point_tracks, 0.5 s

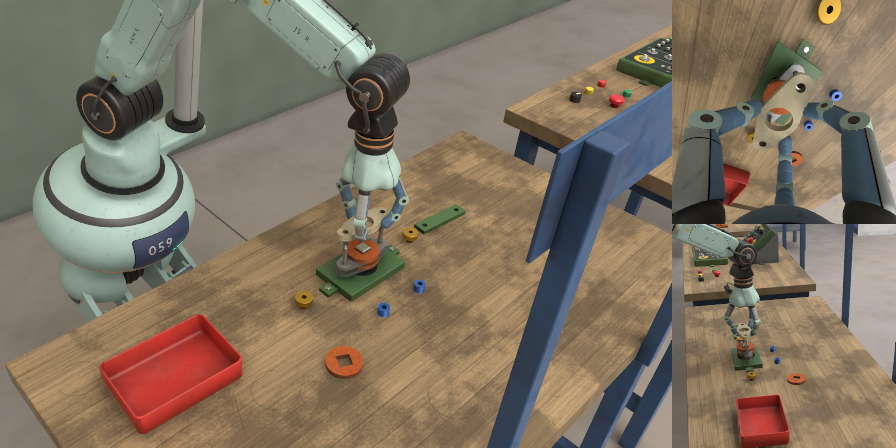R 52 -3 1111, -4 79 62, 69 47 -56, 50, tips 0 -36 146, 26 17 146, -26 17 145. Base. Camera 791, 5 -79 -61
0: (371.1, 160.7, 1.037)
1: (351.6, 211.8, 1.130)
2: (381.2, 231.1, 1.091)
3: (0.000, -0.036, 0.146)
4: (0.026, 0.017, 0.146)
5: (-0.026, 0.017, 0.145)
base: (0.000, 0.000, 0.000)

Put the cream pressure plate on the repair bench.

0: (343.2, 131.9, 1.059)
1: (329.3, 186.2, 1.148)
2: (351.3, 200.3, 1.118)
3: (0.000, -0.023, 0.143)
4: (0.022, 0.006, 0.143)
5: (-0.023, 0.007, 0.143)
